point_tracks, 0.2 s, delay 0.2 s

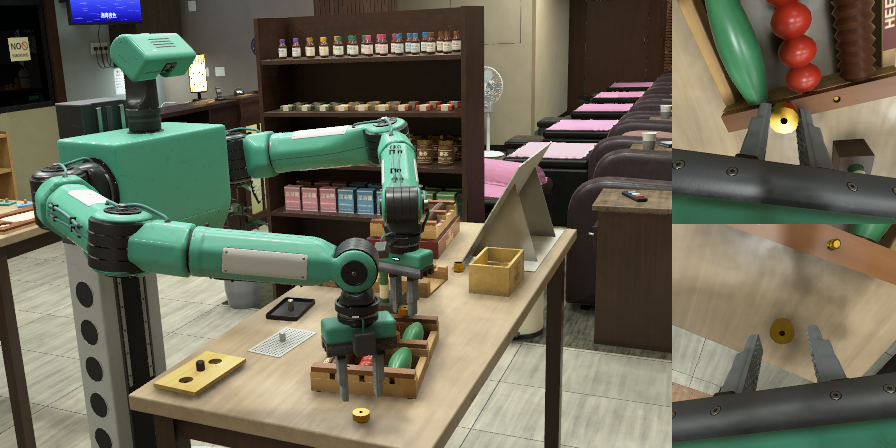R 40 264 1245, 5 97 25, 98 -10 19, 44. L 137 165 1552, 5 97 24, -76 -12 64, 25. Base. Camera 608, -5 -97 -24
0: (357.0, 318.2, 1.215)
1: (340.7, 391.7, 1.239)
2: (379.6, 386.1, 1.251)
10: (402.1, 248.1, 1.524)
11: (394.8, 304.2, 1.567)
12: (413.4, 308.4, 1.538)
base: (0.000, 0.000, 0.000)

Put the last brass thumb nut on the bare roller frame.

0: (357.7, 319.4, 1.216)
1: (341.4, 392.9, 1.239)
2: (380.3, 387.4, 1.251)
10: (402.3, 249.1, 1.524)
11: (400.1, 306.3, 1.559)
12: (408.3, 308.2, 1.546)
